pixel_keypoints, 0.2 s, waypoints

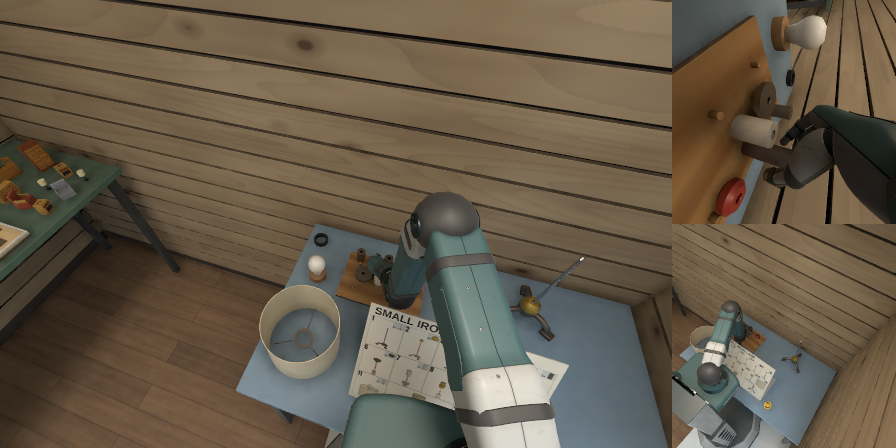R 167 130 1032, 48 -3 88, -77 -49 40, 26, tips 15 18 125, 15 75 125, 6 43 75. Base. Camera 1693, 0 -63 -78

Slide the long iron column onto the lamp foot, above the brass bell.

R536567504557566502543552506t500500500i499500500m500501500 B500500500
